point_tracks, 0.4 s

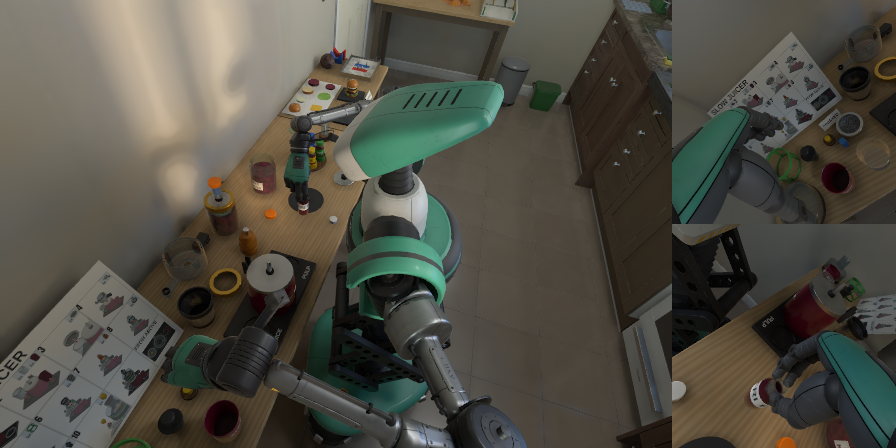R -107 -96 1208, -5 66 75, -6 74 -67, 14, tips 15 33 123, 23 62 125, 5 61 124, -10 42 56, -22 42 51. L -205 248 624, -5 66 75, 92 33 -22, 96, tips 15 12 123, 21 -106 124, 4 -106 125, -13 -107 122, -28 -104 102. Base. Camera 996, 6 -66 -75
0: (301.4, 164.6, 1.118)
1: (302.7, 189.9, 1.219)
2: (301.5, 197.1, 1.196)
3: (0.015, 0.033, 0.123)
4: (0.023, 0.062, 0.125)
5: (0.005, 0.061, 0.124)
6: (-0.010, 0.042, 0.056)
7: (-0.022, 0.042, 0.051)
10: (196.5, 340.9, 0.534)
11: (242.4, 385.8, 0.611)
12: (183.9, 356.9, 0.637)
13: (0.015, 0.012, 0.123)
14: (0.021, -0.106, 0.124)
15: (0.004, -0.106, 0.125)
16: (-0.013, -0.107, 0.122)
17: (-0.028, -0.104, 0.102)
base: (0.000, 0.000, 0.000)

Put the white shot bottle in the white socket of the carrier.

0: (301.6, 164.1, 1.120)
1: (302.6, 190.9, 1.216)
2: (301.9, 195.2, 1.202)
3: (0.016, 0.047, 0.119)
4: (0.022, 0.052, 0.122)
5: (0.005, 0.054, 0.122)
6: (-0.010, 0.043, 0.056)
7: (-0.021, 0.042, 0.051)
10: (197.2, 338.7, 0.535)
11: (242.9, 384.1, 0.612)
12: (184.5, 355.2, 0.638)
15: (0.004, -0.106, 0.126)
base: (-0.006, -0.048, -0.042)
